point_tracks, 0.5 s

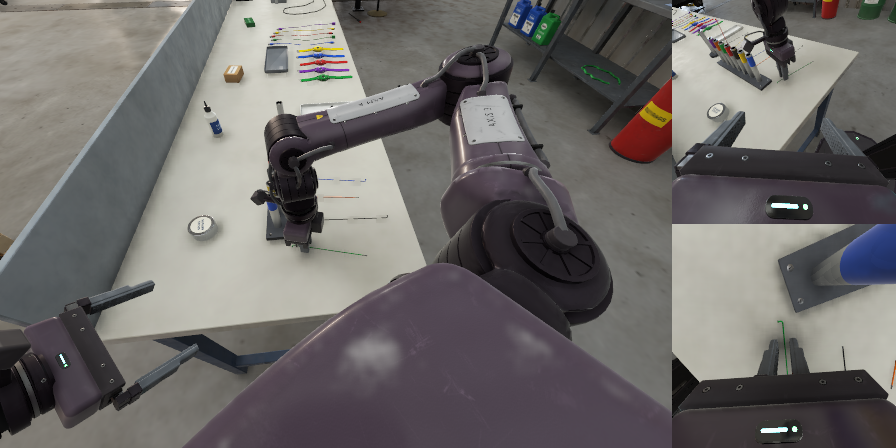R -73 48 627, 0 59 81, 16 -79 59, 16. L -247 139 373, 50 -20 84, 68 70 -23, 110. Camera 550, 0 -59 -80
0: (299.8, 211.8, 0.531)
1: (303.3, 249.1, 0.617)
2: (306.7, 236.8, 0.638)
10: (43.6, 377.9, 0.272)
11: (188.7, 355.8, 0.358)
12: (141.3, 285.2, 0.388)

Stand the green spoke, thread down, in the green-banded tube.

0: (300.0, 214.0, 0.536)
1: (304.2, 248.0, 0.626)
2: (306.1, 240.9, 0.638)
10: (43.3, 378.0, 0.272)
11: (188.5, 355.8, 0.358)
12: (141.1, 285.1, 0.388)
